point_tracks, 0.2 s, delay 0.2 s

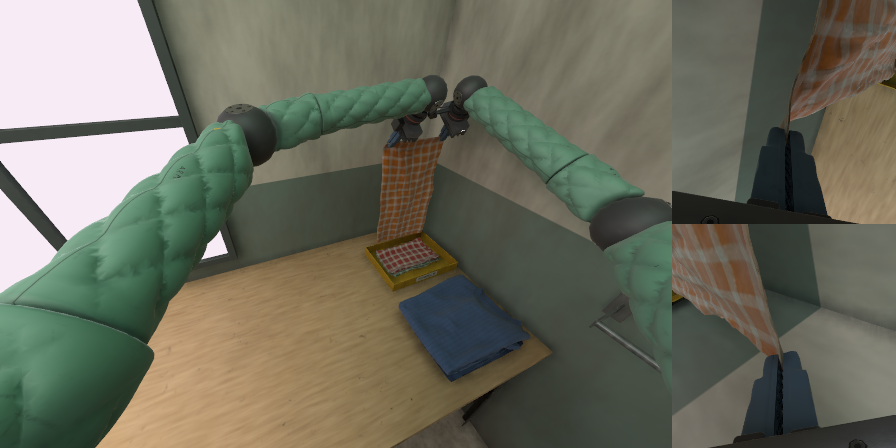R 402 -329 906, 5 26 96, -28 -92 26, 2. L 194 -283 842, -30 34 89, 28 92 -26, 2. Base. Head 8 35. Camera 821, 0 -81 -58
0: (455.8, 113.1, 0.790)
1: (443.1, 137.9, 0.903)
2: (440.8, 133.0, 0.909)
10: (410.3, 116.6, 0.735)
11: (391.6, 144.5, 0.839)
12: (389.4, 139.2, 0.845)
base: (0.000, 0.000, 0.000)
head: (0.138, 0.611)

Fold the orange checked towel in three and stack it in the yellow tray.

0: (455.5, 117.2, 0.815)
1: (443.3, 141.2, 0.927)
2: (440.5, 135.8, 0.934)
10: (412.4, 121.0, 0.756)
11: (393.8, 147.8, 0.860)
12: (391.7, 143.2, 0.865)
